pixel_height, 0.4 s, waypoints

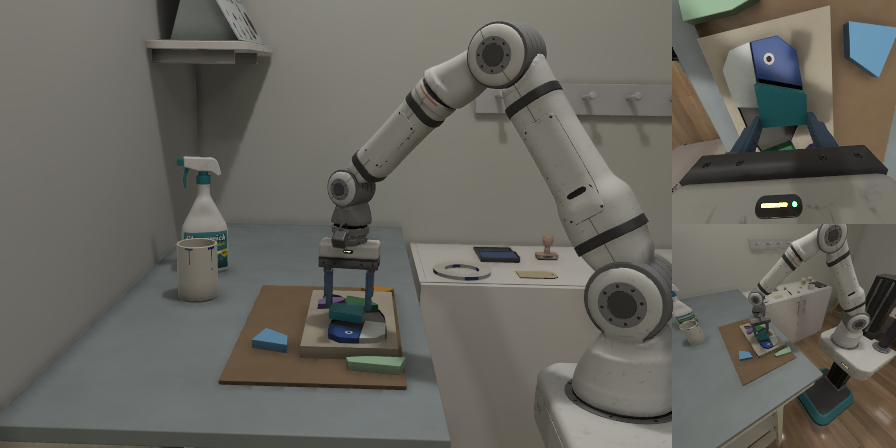R 30 438 1290, -1 100 0, -99 -1 15, 63. Base. Camera 509, 0 22 98, 100 -1 0

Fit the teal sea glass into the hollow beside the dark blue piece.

R346305064500500500496 B500500500
